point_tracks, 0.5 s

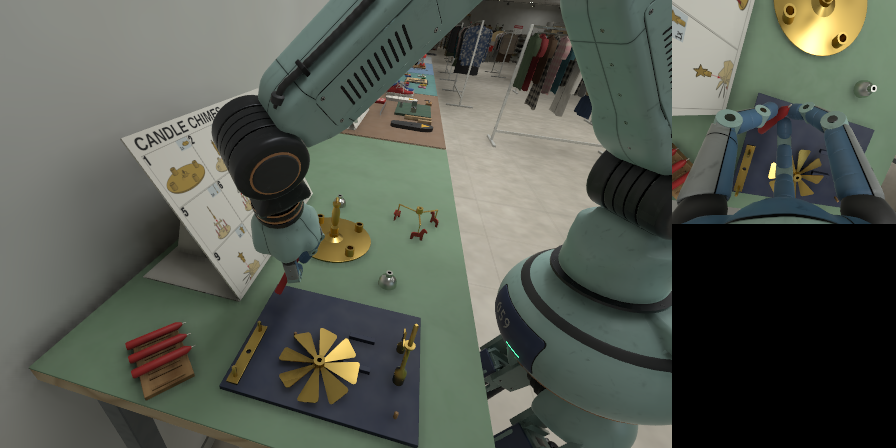R -64 61 512, 3 52 85, 91 34 -24, 10, tips 0 -16 147, 11 6 146, -8 5 145. Base. Camera 423, 8 -83 -55
0: (283.0, 221.1, 0.409)
1: (287.4, 256.9, 0.515)
2: (303.5, 263.6, 0.508)
3: (0.000, -0.016, 0.147)
4: (0.011, 0.006, 0.146)
5: (-0.008, 0.005, 0.145)
base: (0.000, 0.000, 0.000)

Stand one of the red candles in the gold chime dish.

0: (320.4, 222.0, 0.477)
1: (342.8, 217.6, 0.592)
2: (352.4, 220.8, 0.585)
3: (0.000, -0.005, 0.142)
4: (0.005, -0.004, 0.141)
5: (-0.007, 0.000, 0.144)
